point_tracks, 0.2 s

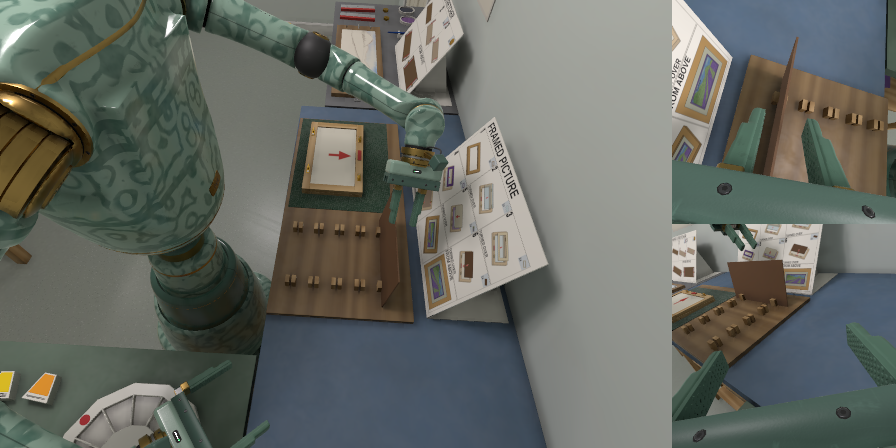R -156 287 603, 76 -37 54, 63 63 -45, 110. L 146 -10 788, -17 96 22, -98 -15 -12, 36. Base. Camera 799, 4 -60 -80
0: (169.2, 446.0, 0.538)
1: (222.4, 364.1, 0.633)
2: (262.6, 430.3, 0.574)
10: (414.0, 163.2, 0.762)
11: (389.7, 216.3, 0.784)
12: (414.4, 220.1, 0.791)
base: (0.000, 0.000, 0.000)

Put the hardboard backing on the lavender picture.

0: (169.2, 446.1, 0.538)
1: (222.5, 364.1, 0.633)
2: (262.6, 430.3, 0.574)
10: (414.2, 163.4, 0.762)
11: (389.9, 216.5, 0.785)
12: (414.5, 220.3, 0.791)
